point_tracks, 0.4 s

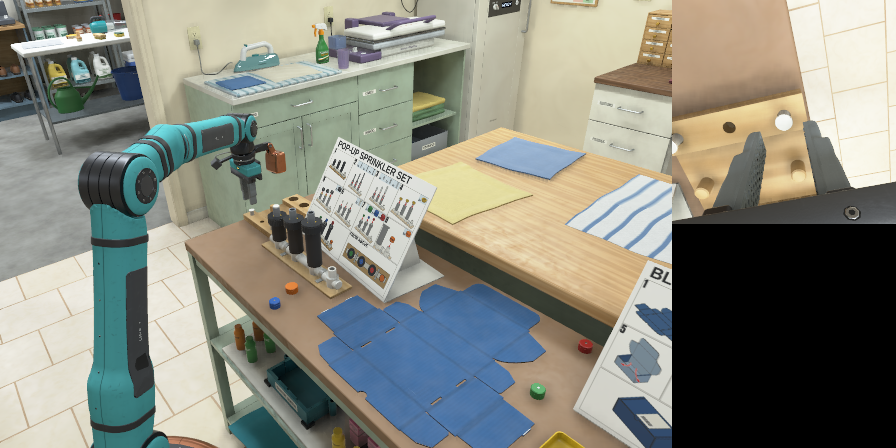R -265 -80 1619, 5 87 49, -61 -36 71, 33. Base. Camera 793, -4 -87 -49
0: (243.5, 160.7, 1.560)
1: (253.0, 199.9, 1.600)
2: (244.5, 194.2, 1.637)
base: (0.000, 0.000, 0.000)

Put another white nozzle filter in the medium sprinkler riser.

0: (244.0, 162.5, 1.562)
1: (253.4, 201.5, 1.602)
2: (244.9, 195.9, 1.640)
